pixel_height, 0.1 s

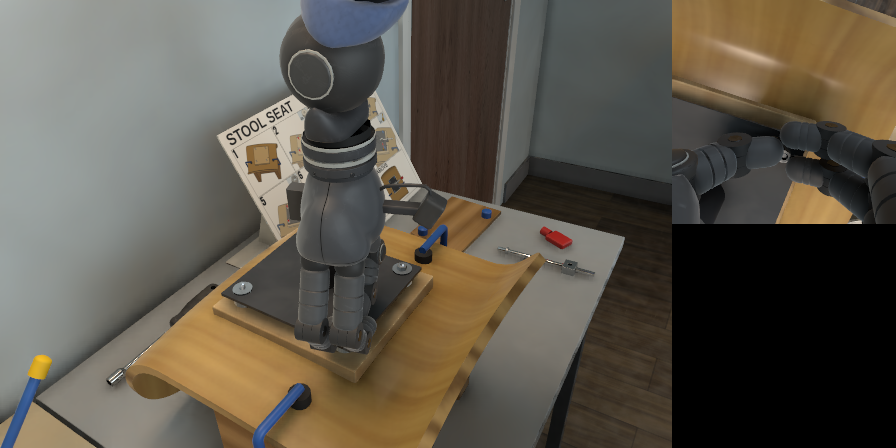R -9 391 421, 1 100 0, -33 0 -94, 0, tips 0 -12 159, 15 6 159, -15 13 161. Base. Camera 625, -4 54 84, 100 7 0

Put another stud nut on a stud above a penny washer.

R351328234501547500500t500504498i500500500m500494497
